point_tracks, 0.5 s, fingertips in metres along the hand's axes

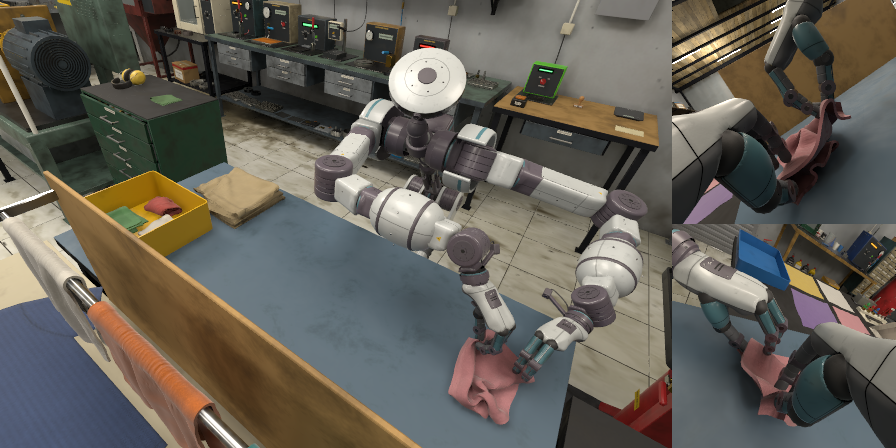R 368 290 878, -5 79 61, 42 57 -71, 0, tips 22 51 151, 29 71 155, 6 68 153. L 468 360 869, -53 83 18, 60 22 77, 25, tips 22 -35 153, 30 -81 155, 6 -81 154. Base. Camera 825, 5 -79 -61
0: (497.0, 307.5, 0.805)
1: (478.4, 335.1, 0.885)
2: (484.1, 341.5, 0.871)
3 thumb: (0.022, 0.051, 0.151)
4 index: (0.029, 0.071, 0.155)
5 middle: (0.006, 0.068, 0.153)
10: (553.9, 330.1, 0.848)
11: (524.6, 366.6, 0.886)
12: (521.3, 368.4, 0.851)
13 thumb: (0.022, -0.035, 0.153)
14 index: (0.030, -0.081, 0.155)
15 middle: (0.006, -0.081, 0.154)
base: (0.000, 0.000, 0.000)

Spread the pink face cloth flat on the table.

3 thumb: (0.025, 0.074, 0.141)
4 index: (0.029, 0.052, 0.147)
5 middle: (0.007, 0.062, 0.150)
10: (555.1, 328.3, 0.845)
11: (525.5, 365.0, 0.882)
12: (522.8, 366.6, 0.854)
13 thumb: (0.022, -0.040, 0.153)
14 index: (0.030, -0.075, 0.154)
15 middle: (0.006, -0.075, 0.154)
